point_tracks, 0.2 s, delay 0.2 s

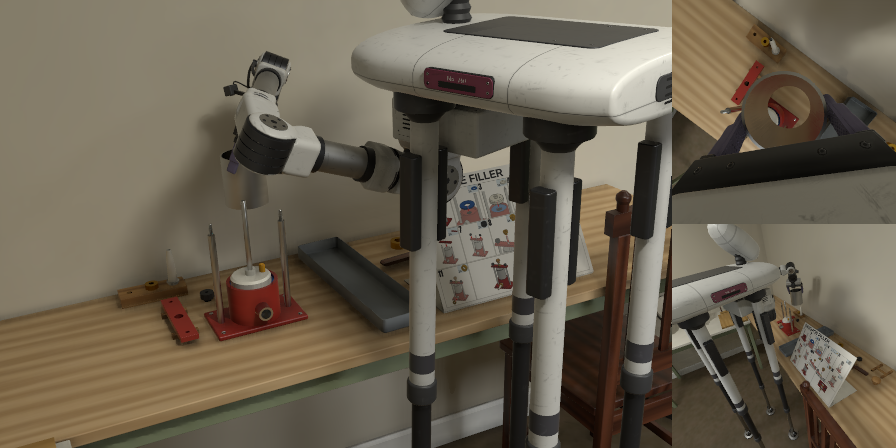R -210 -144 1825, -34 82 47, 30 -38 88, 99. Base. Camera 894, -5 -92 -38
0: (257.4, 111.8, 1.768)
1: (230.7, 167.2, 1.772)
2: (252.1, 150.9, 1.877)
base: (0.000, 0.000, 0.000)

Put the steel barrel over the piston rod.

0: (256.3, 98.0, 1.676)
1: (230.8, 156.3, 1.678)
2: (245.8, 141.4, 1.775)
